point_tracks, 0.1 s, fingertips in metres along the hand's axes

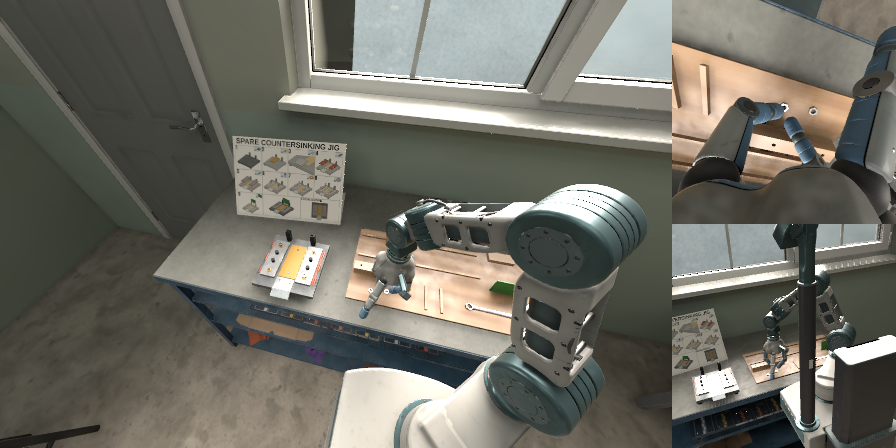R 156 185 746, 0 67 74, -75 -49 45, 8, tips 0 -14 157, 124 0 138, 0 14 157, -124 0 138. Base. Camera 728, 0 -67 -74
0: (394.3, 262.7, 0.657)
1: (391.3, 287.8, 0.739)
2: (383.3, 282.1, 0.752)
3 thumb: (0.000, -0.014, 0.157)
4 index: (0.124, 0.000, 0.138)
5 middle: (0.000, 0.014, 0.157)
6 ring: (-0.124, 0.000, 0.138)
base: (0.000, 0.000, 0.000)

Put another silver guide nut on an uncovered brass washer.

0: (393.3, 265.8, 0.668)
1: (390.4, 290.2, 0.750)
2: (382.7, 284.5, 0.763)
4 index: (0.125, 0.000, 0.138)
5 middle: (0.000, 0.013, 0.157)
